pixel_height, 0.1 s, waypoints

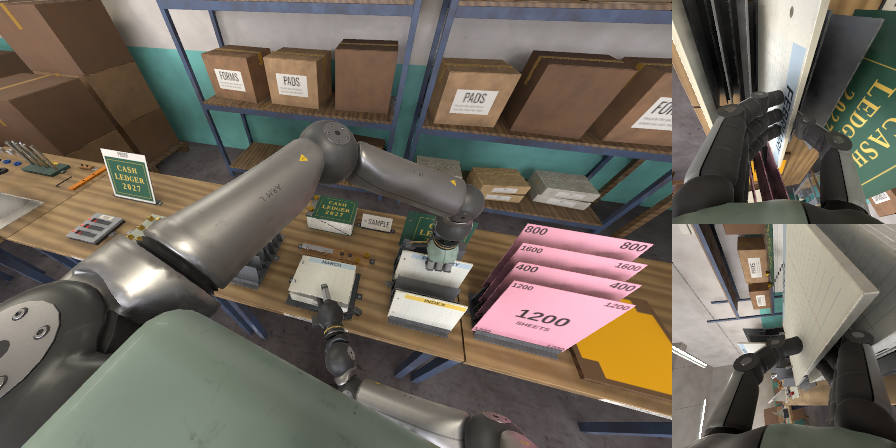R -42 706 346, -22 19 96, 7 98 -18, 0, tips 0 12 134, 23 30 148, 0 30 148, -23 30 148. L 312 601 381, 21 96 20, 17 -23 96, 2, tips 0 12 145, 23 -8 147, 0 -8 147, -23 -8 146. Base. Camera 819, 0 75 66, 100 0 0

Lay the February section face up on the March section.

R323285112501500501501t500498500i500499499m500499499r500501499 L438253253500500500498t500475486i500514493m500515493r500512495 B500500500
